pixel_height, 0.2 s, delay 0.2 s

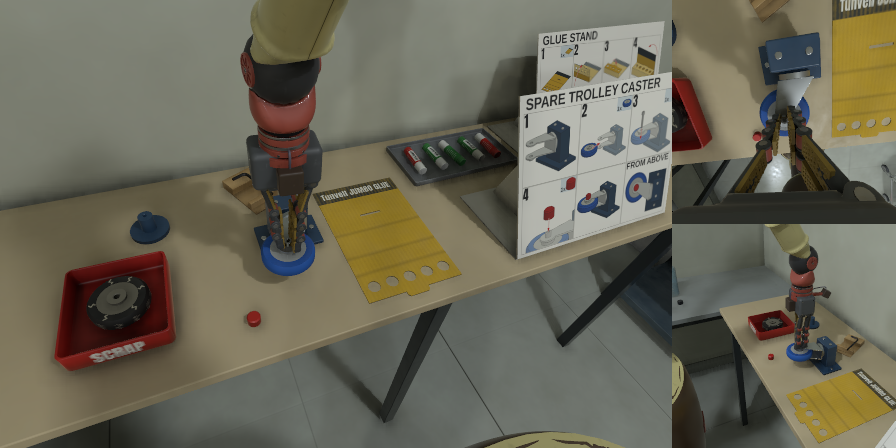R -50 461 414, -1 100 0, 96 1 28, 10. Base. Camera 562, 4 72 69, 100 -6 0

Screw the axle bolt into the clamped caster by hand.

R287235101500604500490
